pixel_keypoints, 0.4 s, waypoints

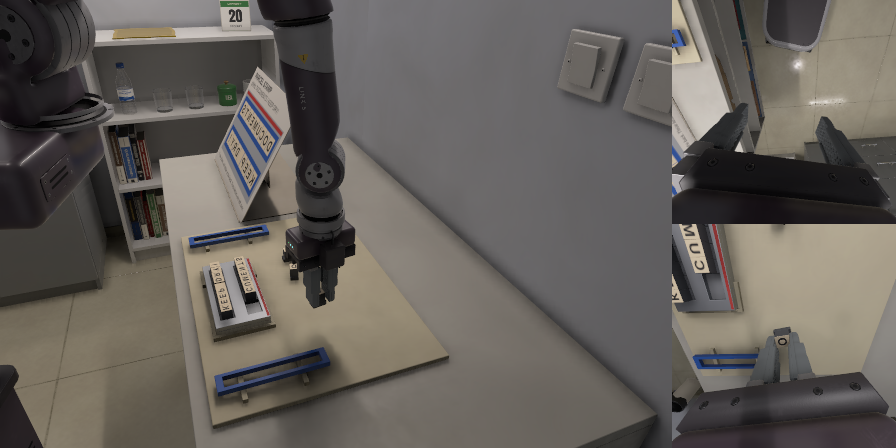R -25 111 743, -2 86 51, 86 -24 44, 17. L -561 -149 916, -2 86 51, -100 3 -8, 94. Base. Camera 1381, 2 -86 -51

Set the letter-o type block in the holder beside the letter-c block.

R437497519430594523449589513 L199295501187387501247385501 B500500500
